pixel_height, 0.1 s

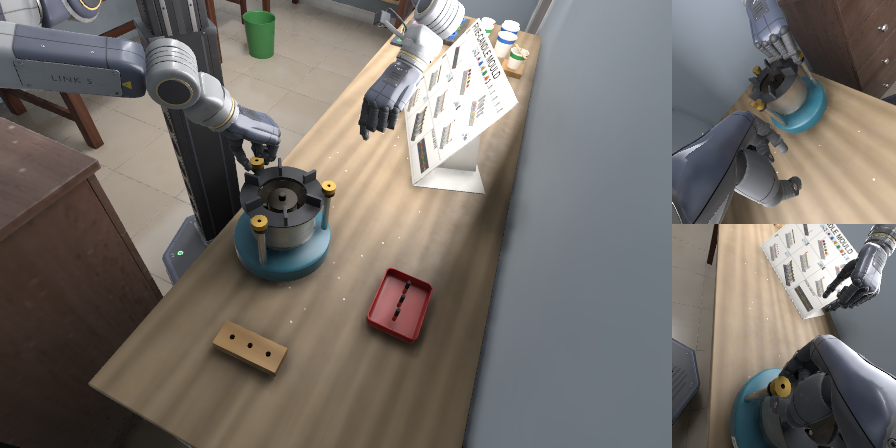R -105 481 535, 0 100 -1, 85 1 53, 10, tips 14 29 124, 16 64 125, 7 44 64, -10 41 57, -21 40 52. L 125 458 637, 0 100 0, 66 0 75, 21, tips 15 -22 125, 15 -72 125, 7 -43 74, -10 -40 66, -21 -39 60. Base. Camera 649, 8 77 63, 100 -10 0

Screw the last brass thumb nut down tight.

R256160169500531500490t503519493i503479492m500501499r499501499l500500500 L373128191t500500500i500500500m500500500r500500500l500500500 B500500500
